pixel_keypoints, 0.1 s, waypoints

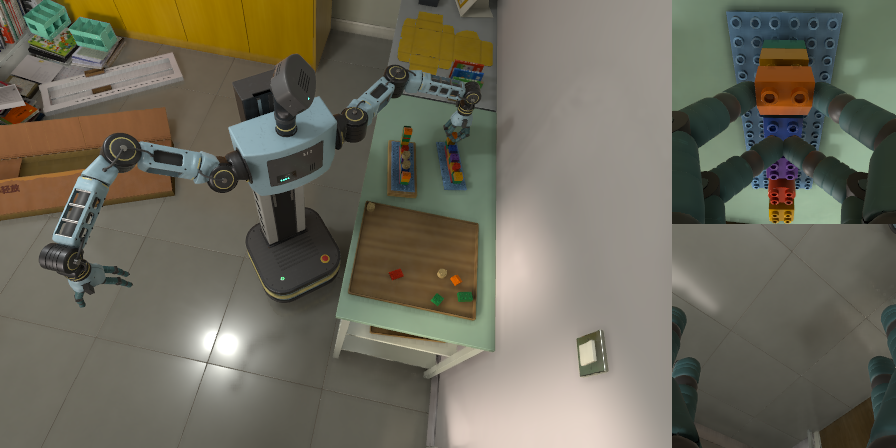R -677 189 1144, -5 48 88, 88 -39 27, 112, tips 19 -66 131, 19 66 131, -19 66 131, -19 -66 131. L 506 -370 1676, -5 58 81, 100 1 6, 26, tips 19 21 131, 19 -21 131, -19 -7 127, -19 6 127. Base. Camera 1358, 5 -48 -88

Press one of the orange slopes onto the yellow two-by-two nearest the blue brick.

R248572500 L624338505620372504612371505t500489497i500519493m500503498r500497498 B500500500
